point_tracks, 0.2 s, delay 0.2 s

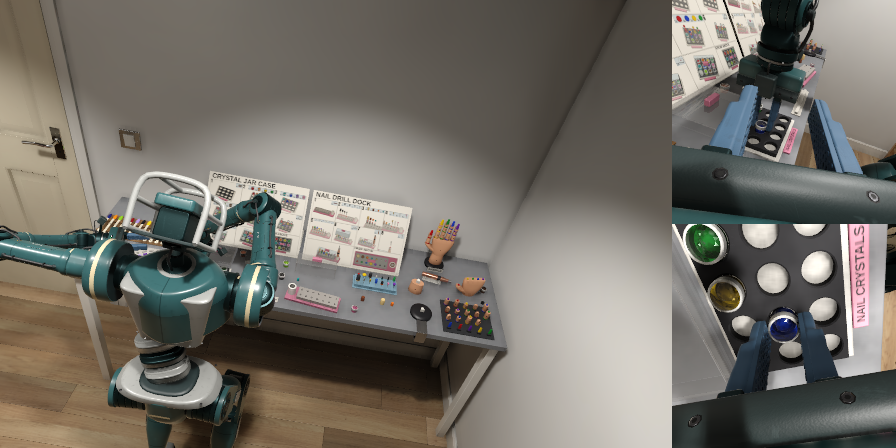R -515 177 1784, -15 77 62, -9 62 -78, 24. L -683 64 1640, 98 1 22, 16 64 -76, 44. Base. Camera 1369, 16 -76 -63
0: (201.7, 245.9, 1.710)
1: (204.3, 264.7, 1.802)
2: (200.6, 272.6, 1.767)
10: (107.4, 240.7, 1.614)
11: (142.4, 246.9, 1.616)
12: (145.1, 235.1, 1.664)
base: (0.000, 0.000, 0.000)

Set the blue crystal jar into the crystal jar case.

0: (201.7, 246.6, 1.712)
1: (203.3, 267.4, 1.795)
2: (201.6, 271.1, 1.779)
10: (107.4, 240.6, 1.614)
11: (142.4, 246.8, 1.616)
12: (145.2, 235.0, 1.664)
